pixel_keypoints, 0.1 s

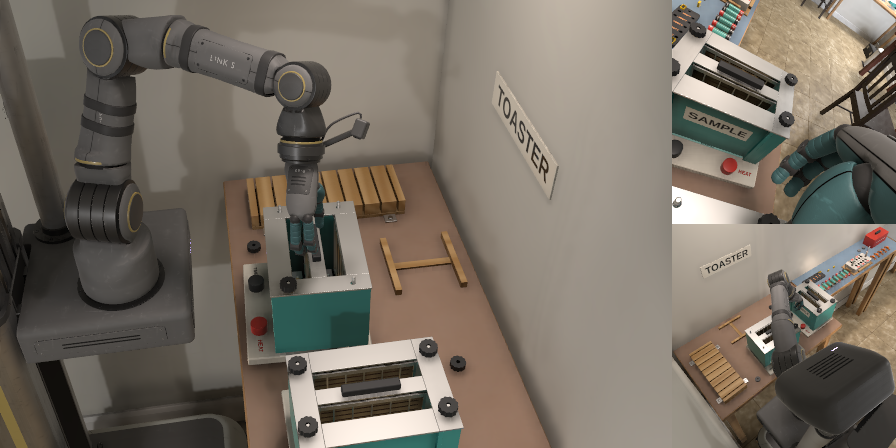R -31 15 1135, 15 65 75, -25 75 -61, 36, tips 13 15 105, 18 64 106, 3 64 105. Base. Camera 1009, 0 -76 -65

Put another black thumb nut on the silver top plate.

R484421464503466476508518476t500499500i500500500m500501500 B500500500
